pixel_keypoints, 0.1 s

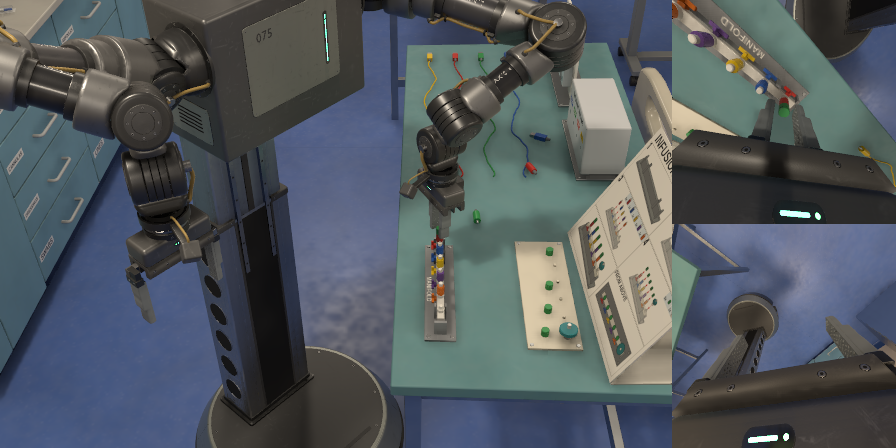R -222 98 1188, 6 78 62, -70 47 -53, 110. L 212 7 1677, 6 78 62, -40 -55 73, 26. Camera 1138, -6 -79 -62

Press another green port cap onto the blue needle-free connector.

R332503500 L603427497596490497607509497
